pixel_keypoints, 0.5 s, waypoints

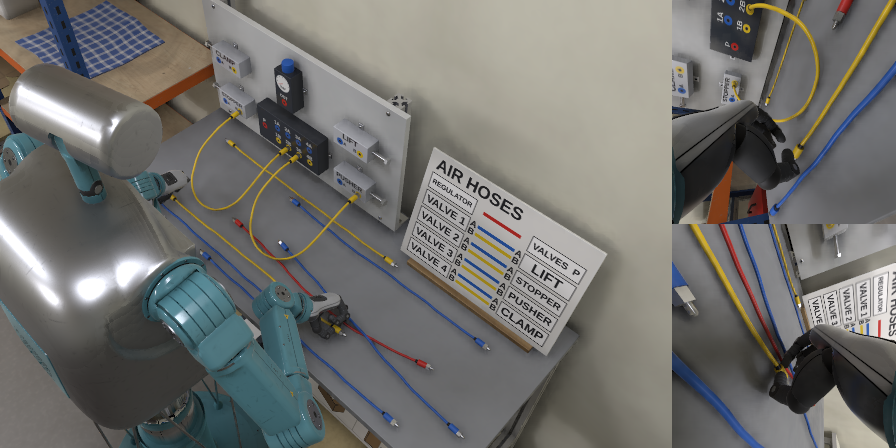R 6 245 1521, 39 77 51, 67 -62 42, 2, tips 18 34 106, 20 57 108, 7 44 69. L -440 -81 1764, -30 28 91, -67 61 -42, 6, tips 18 -32 106, 18 -62 108, 6 -43 74. Base. Camera 1337, 0 -64 -77

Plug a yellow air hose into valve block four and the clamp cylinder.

R475611495493669496498662494t501510495i501491495m500500495 L339430500333457501338450499t500500500i500500500m500500499 B500500500
